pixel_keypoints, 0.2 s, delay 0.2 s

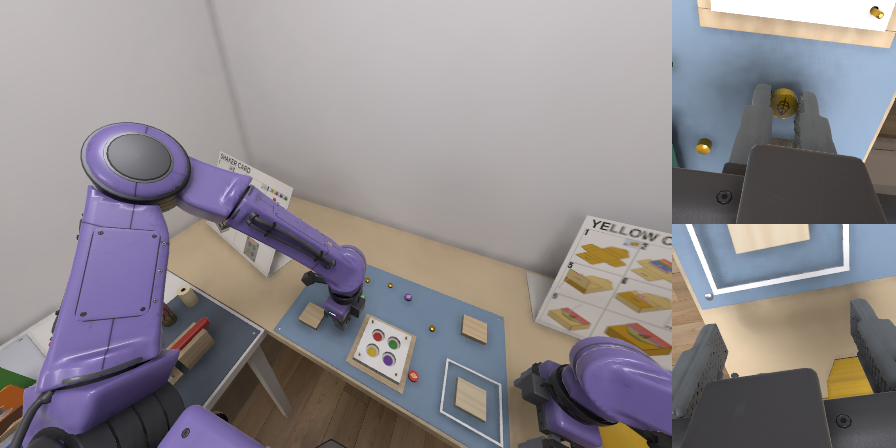R 350 350 409, 0 77 64, 47 -57 68, 94. L 19 244 571, 0 77 64, -53 55 -65, 20. Base. Camera 590, 0 -77 -64

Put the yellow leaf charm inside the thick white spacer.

R733757500 L525614423515658450527652418 B500500500
